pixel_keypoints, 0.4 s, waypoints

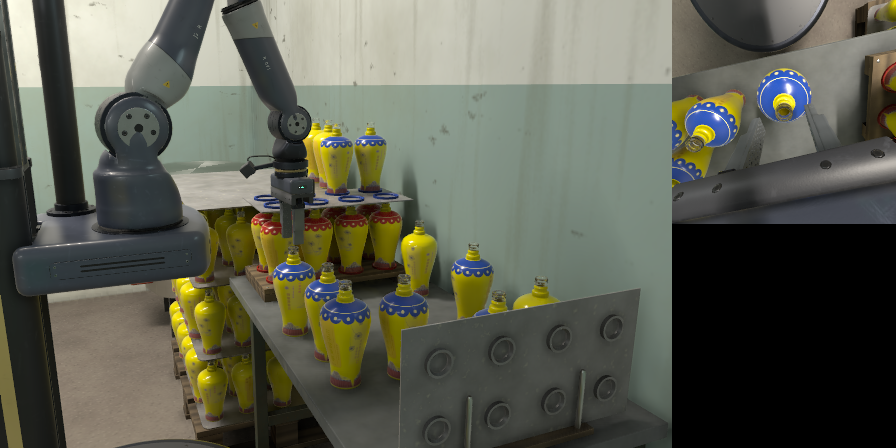R -88 22 1171, 1 97 23, -45 -20 87, 48. Base. Camera 504, -1 -97 -23

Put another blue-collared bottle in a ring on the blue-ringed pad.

R455451506 B500500500
